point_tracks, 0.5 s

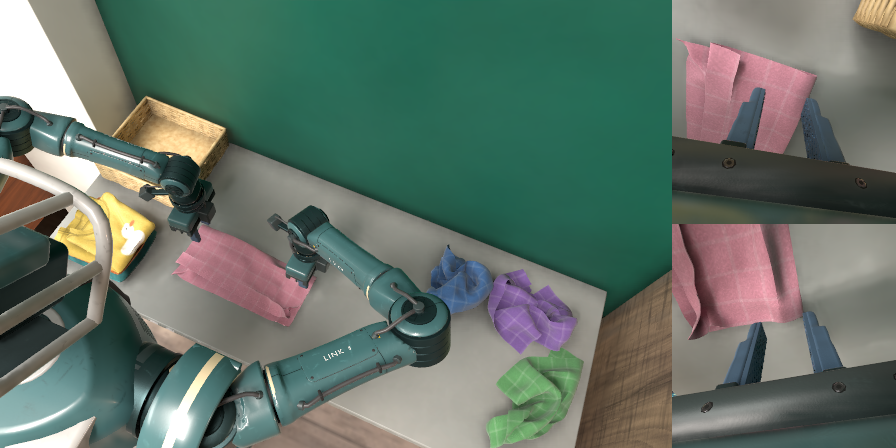R -58 107 1170, -5 49 87, 42 -78 46, 36. L -298 10 1208, -4 48 88, 33 -82 46, 36. Base. Camera 1911, 5 -48 -88
0: (307.6, 247.8, 1.065)
1: (301.6, 284.2, 1.157)
2: (313.3, 262.3, 1.183)
10: (188.6, 199.4, 1.102)
11: (204.9, 216.9, 1.221)
12: (193.5, 238.1, 1.195)
base: (0.000, 0.000, 0.000)

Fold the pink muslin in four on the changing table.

0: (305.7, 248.4, 1.069)
1: (300.5, 284.9, 1.160)
2: (311.0, 262.6, 1.186)
10: (187.3, 196.7, 1.111)
11: (204.3, 214.8, 1.230)
12: (191.6, 235.2, 1.204)
